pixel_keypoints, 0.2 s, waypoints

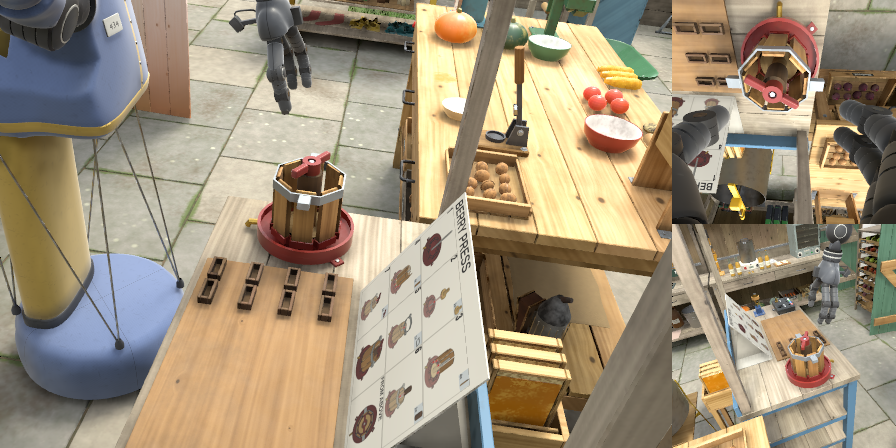R -86 -260 1224, 19 85 50, 15 -52 84, 110, tips 0 -67 177, 15 65 178, -15 65 178. Base. Camera 1689, 10 -81 -58

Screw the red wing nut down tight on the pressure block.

done
